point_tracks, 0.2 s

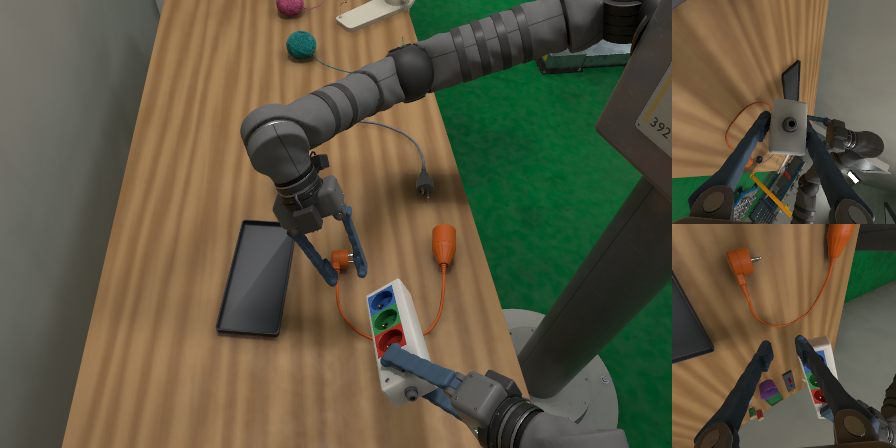R 16 75 824, 40 77 50, 91 -30 -28, 36. L 92 195 680, -59 -15 80, -51 -70 -50, 41. Camera 845, -1 -60 -80
0: (313.4, 211.9, 0.765)
1: (329.1, 273.8, 0.832)
2: (360.4, 264.6, 0.817)
10: (475.3, 407.0, 0.585)
11: (393.1, 355.2, 0.665)
12: (413.1, 380.5, 0.696)

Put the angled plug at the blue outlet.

0: (305.5, 214.4, 0.792)
1: (315.2, 263.1, 0.882)
2: (345.6, 256.2, 0.869)
10: (475.6, 407.1, 0.585)
11: (395.0, 357.1, 0.667)
12: (411.9, 378.5, 0.693)
